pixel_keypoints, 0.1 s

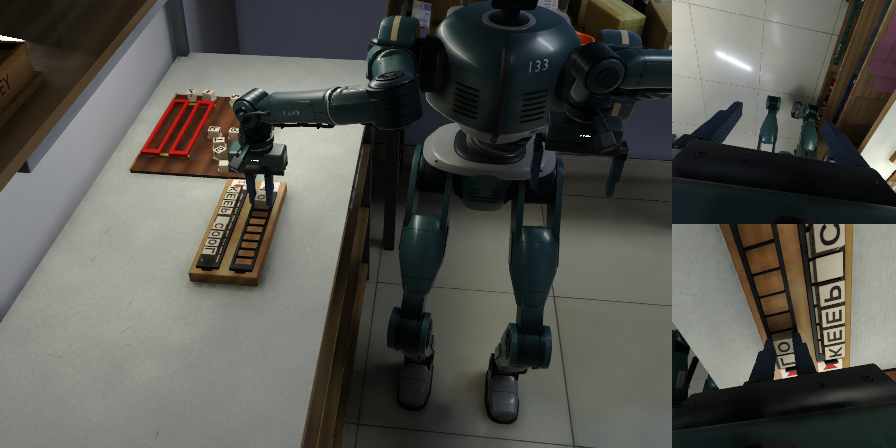R -154 -54 1555, 1 79 61, -99 -8 11, 24. L 387 -66 1241, 1 79 62, -98 -11 15, 110. Base. Camera 1790, -1 -79 -62

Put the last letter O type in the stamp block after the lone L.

R421388502432462502417461501 L747344500 B500500500
